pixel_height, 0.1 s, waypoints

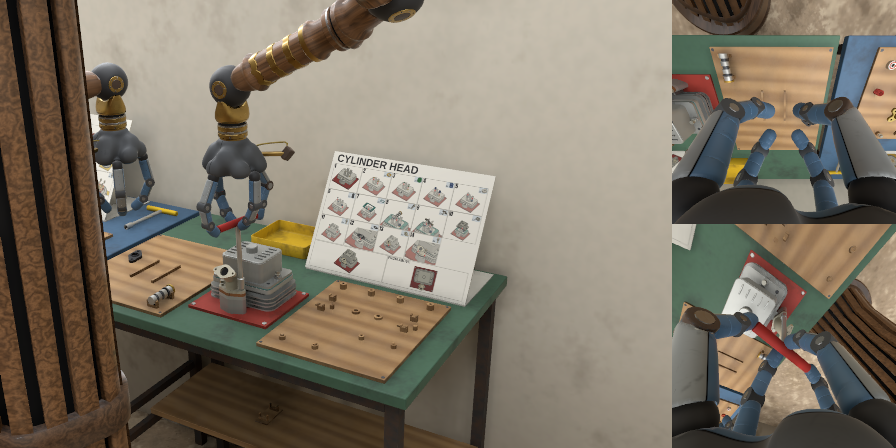R -206 593 1537, 0 100 0, -65 0 -76, 103, tips 0 -61 178, 14 0 178, 0 61 178, -13 0 178. L -494 617 1709, 0 100 0, -96 0 -28, 42, tips 0 31 179, 31 0 179, 0 -30 179, -31 0 179. Base. Camera 807, 0 36 93, 100 0 0

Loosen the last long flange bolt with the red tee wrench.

R237219215500432500485t501529492i463500471m502459486r531500478 L120203190500500500499t500500499i500499499 B500500500
